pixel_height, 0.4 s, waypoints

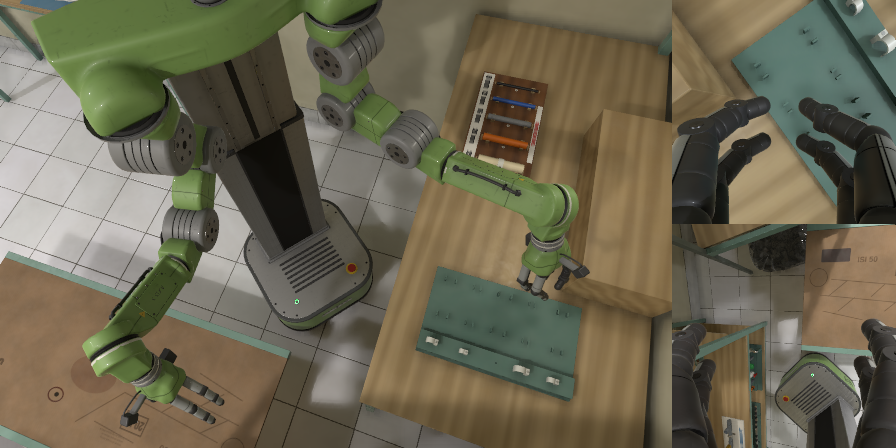R -379 957 44, 13 95 -27, -94 21 28, 126, tips 18 -74 147, 18 74 147, -18 74 147, -18 -74 147. L 396 978 278, 23 91 -34, -83 0 -56, 23, tips 18 19 147, 18 -20 147, -18 -19 147, -18 20 147. Base. Camera 1094, -6 91 41, 100 7 0

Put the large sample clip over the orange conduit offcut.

R184398137500500500500t500500500i500500500m500500500r500500500 L545346111489448488501t500499500i500501500m500500500r500499500 B500500500
